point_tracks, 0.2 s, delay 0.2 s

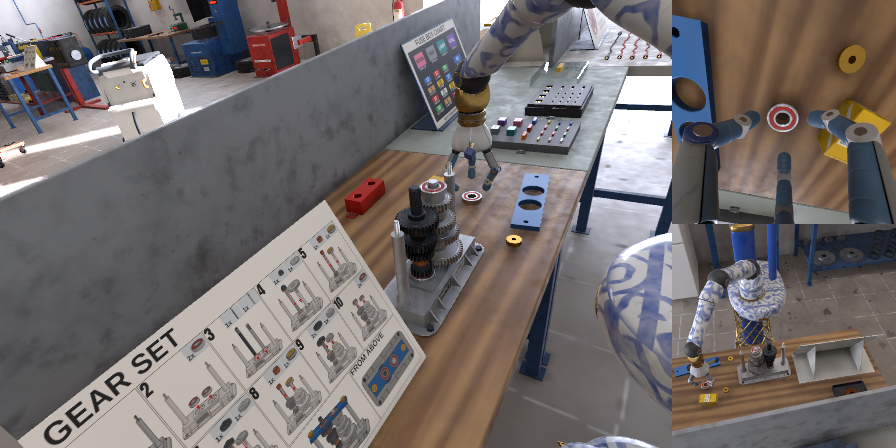R 328 -104 986, 17 82 54, -66 -31 68, 62, tips 0 -39 147, 34 20 147, -33 20 146. Base. Camera 555, -17 -83 -54
0: (470.5, 133.6, 0.921)
1: (485.6, 184.3, 0.959)
2: (455.6, 176.4, 1.014)
3: (0.000, -0.039, 0.147)
4: (0.034, 0.020, 0.147)
5: (-0.033, 0.020, 0.146)
base: (0.000, 0.000, 0.000)

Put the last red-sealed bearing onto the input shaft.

0: (470.0, 149.4, 0.942)
1: (484.7, 198.4, 0.979)
2: (455.4, 189.8, 1.035)
3: (0.000, -0.038, 0.147)
4: (0.033, 0.020, 0.147)
5: (-0.033, 0.019, 0.146)
